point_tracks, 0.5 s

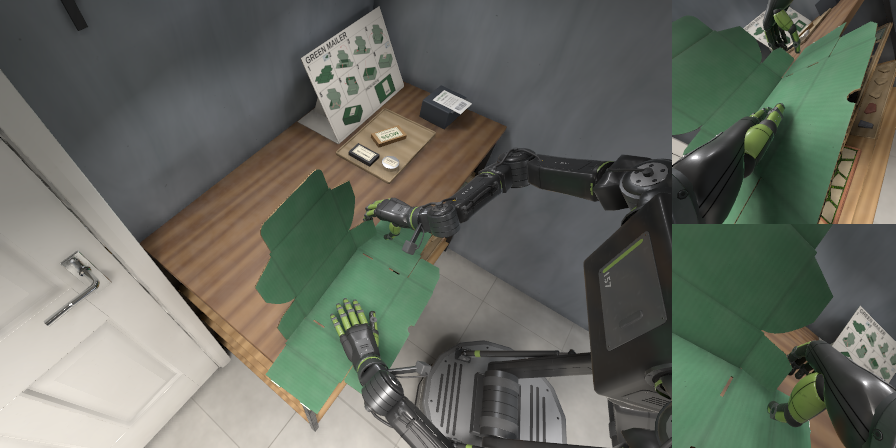R 117 12 1048, -23 41 88, -75 -66 11, 51, tips 15 14 124, 21 81 125, 4 79 125, -13 80 122, -28 82 109. L 60 299 948, -9 36 93, 25 91 -33, 30, tips 56 -104 74, 27 -143 97, 4 -153 102, -17 -144 97, -40 -123 85. Base. Camera 1770, 0 -58 -82
0: (392.7, 208.3, 0.941)
1: (386.7, 235.8, 1.044)
2: (367.3, 219.1, 1.051)
3: (0.015, 0.014, 0.124)
4: (0.021, 0.081, 0.125)
5: (0.004, 0.079, 0.125)
6: (-0.013, 0.080, 0.122)
7: (-0.028, 0.082, 0.109)
10: (367.2, 338.0, 0.837)
11: (361.7, 351.7, 0.940)
12: (356.3, 331.7, 0.957)
13: (0.056, -0.104, 0.074)
14: (0.027, -0.143, 0.097)
15: (0.004, -0.153, 0.102)
16: (-0.017, -0.144, 0.097)
17: (-0.040, -0.123, 0.085)
base: (0.000, 0.000, 0.000)

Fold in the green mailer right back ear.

0: (397.3, 225.0, 0.895)
1: (390.7, 251.9, 0.998)
2: (370.8, 234.7, 1.006)
4: (0.022, 0.078, 0.125)
5: (0.003, 0.079, 0.125)
10: (365.3, 338.8, 0.848)
11: (361.1, 352.7, 0.950)
12: (357.0, 338.9, 0.963)
14: (0.027, -0.142, 0.097)
15: (0.000, -0.128, 0.122)
16: (-0.017, -0.145, 0.097)
